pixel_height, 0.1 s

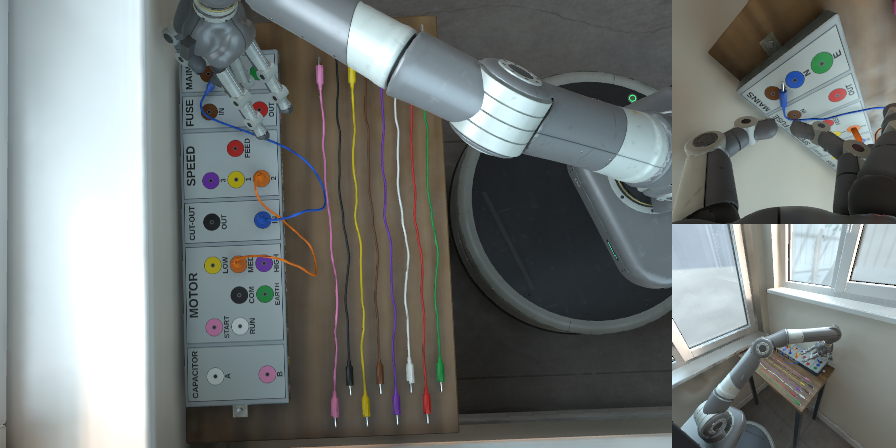R -213 1280 379, -20 94 -28, 80 0 -60, 15, tips 0 -20 158, 30 124 157, 0 18 160, -30 125 157. Base. Camera 1373, -1 99 12, 100 1 0

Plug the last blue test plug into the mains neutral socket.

R208076086500500500501t500500500i500500500m500501500r500500500 B500500500
